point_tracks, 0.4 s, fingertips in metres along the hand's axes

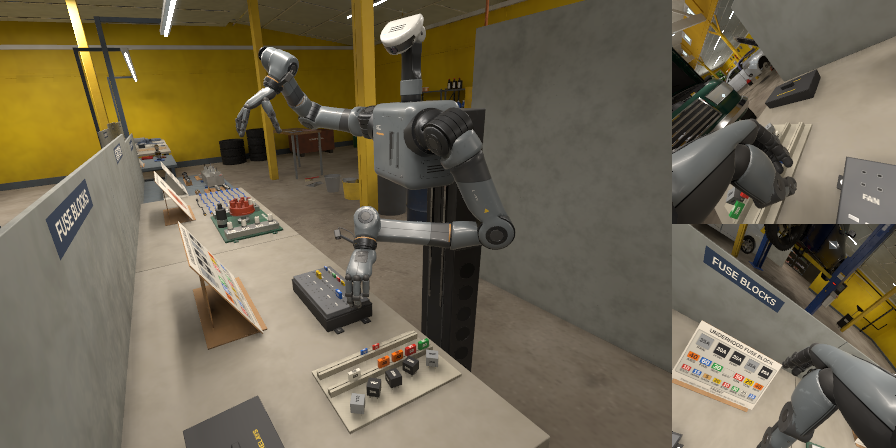R -246 -301 1129, 6 94 33, -96 15 -24, 96, tips 17 -13 122, 29 106 123, 6 107 125, -18 107 121. L 53 205 944, 3 97 25, 24 -25 94, 13, tips 17 -32 123, 25 -62 125, 6 -62 125, -13 -40 66. Base. Camera 626, -6 -94 -33
0: (253.9, 90.5, 1.089)
1: (277.0, 128.5, 1.143)
2: (240.8, 131.6, 1.115)
3 thumb: (0.017, -0.013, 0.122)
4 index: (0.029, 0.106, 0.123)
5 middle: (0.006, 0.107, 0.125)
6 ring: (-0.018, 0.107, 0.121)
10: (353.9, 256.6, 0.915)
11: (355.7, 295.8, 0.960)
12: (353.4, 301.2, 0.929)
13 thumb: (0.017, -0.032, 0.123)
14 index: (0.025, -0.062, 0.125)
15 middle: (0.006, -0.062, 0.125)
16 ring: (-0.013, -0.040, 0.066)
base: (0.000, 0.000, 0.000)

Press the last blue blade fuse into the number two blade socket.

0: (253.8, 90.5, 1.088)
1: (277.0, 128.5, 1.143)
2: (240.8, 131.6, 1.115)
10: (356.5, 272.0, 0.847)
11: (357.7, 313.6, 0.891)
12: (360.9, 319.9, 0.859)
13 thumb: (0.016, -0.032, 0.123)
